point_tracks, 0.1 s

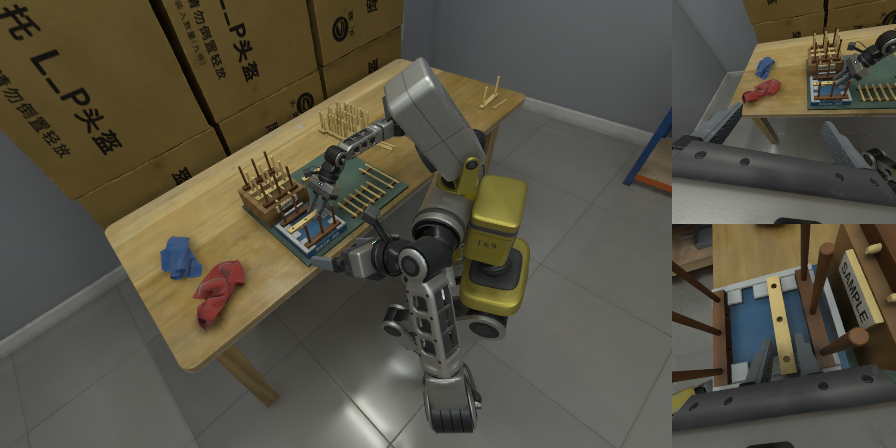R -76 -41 1205, -37 87 33, -67 -49 56, 30. L 9 57 713, -63 1 78, 75 -28 60, 110. Base. Camera 912, -13 -66 -74
0: (325.5, 179.9, 1.165)
1: (317.8, 214.6, 1.191)
2: (308.8, 207.9, 1.219)
10: (381.4, 254.5, 0.620)
11: (361.2, 241.1, 0.752)
12: (314.5, 261.5, 0.674)
base: (0.000, 0.000, 0.000)

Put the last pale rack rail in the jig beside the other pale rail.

0: (326.1, 177.7, 1.161)
1: (318.8, 212.6, 1.188)
2: (309.6, 205.8, 1.216)
10: (381.4, 254.5, 0.620)
11: (361.2, 241.1, 0.753)
12: (314.5, 261.5, 0.674)
